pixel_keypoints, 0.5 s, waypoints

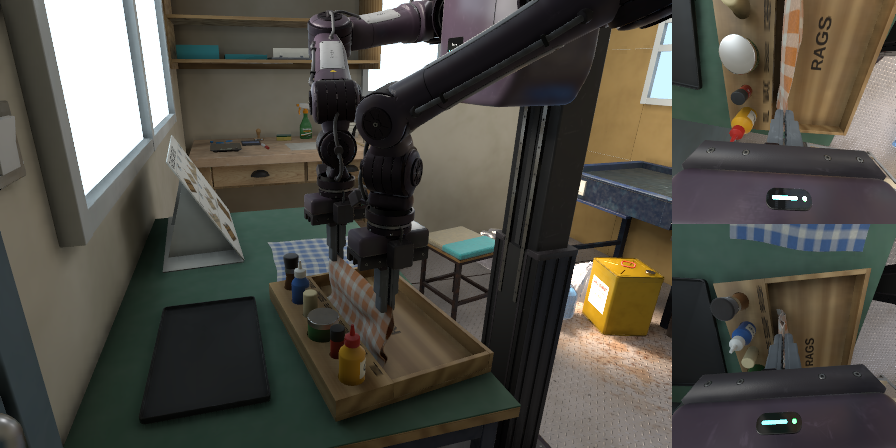R 0 57 824, 0 94 35, 92 -14 36, 2. L 75 120 653, 0 94 35, 92 -13 36, 2. Base. Camera 460, 0 -94 -35

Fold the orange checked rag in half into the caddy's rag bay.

R525484544520569543527566540 L581542556581641551571645554 B500500500
